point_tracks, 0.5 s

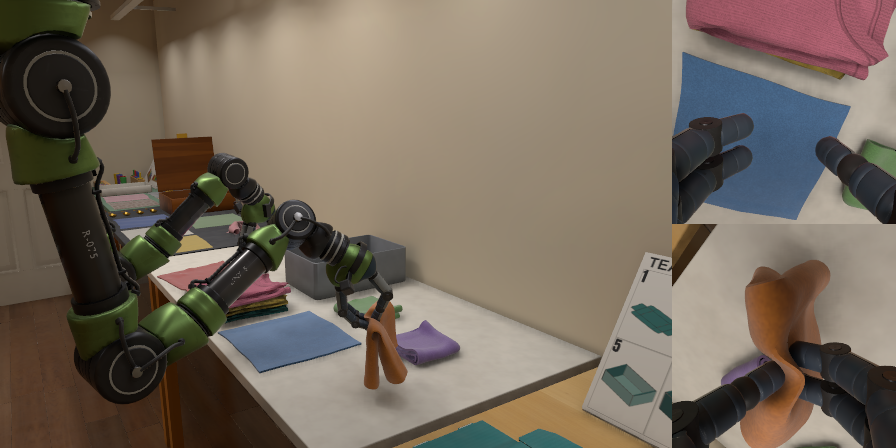R 66 174 1037, 35 87 35, -94 31 16, 2, tips 0 -8 141, 12 11 145, -12 11 144. L -178 77 1384, 9 97 24, 71 -23 67, 40, tips 0 29 145, 12 -28 147, -12 -28 147. Base. Camera 538, -3 -98 -21
0: (348.5, 262.4, 0.995)
1: (376.0, 315.3, 1.035)
2: (364.9, 318.6, 1.039)
3: (0.000, -0.008, 0.141)
4: (0.012, 0.011, 0.145)
5: (-0.012, 0.011, 0.144)
10: (257.1, 206.9, 1.355)
11: (272.4, 250.9, 1.404)
12: (253.2, 257.4, 1.364)
13: (0.000, 0.029, 0.145)
14: (0.012, -0.028, 0.147)
15: (-0.012, -0.028, 0.147)
base: (0.000, 0.000, 0.000)

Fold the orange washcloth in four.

0: (359.7, 261.3, 0.998)
1: (387.7, 311.4, 1.044)
2: (378.4, 316.5, 1.041)
3: (0.000, 0.014, 0.129)
4: (0.012, -0.010, 0.135)
5: (-0.012, -0.008, 0.135)
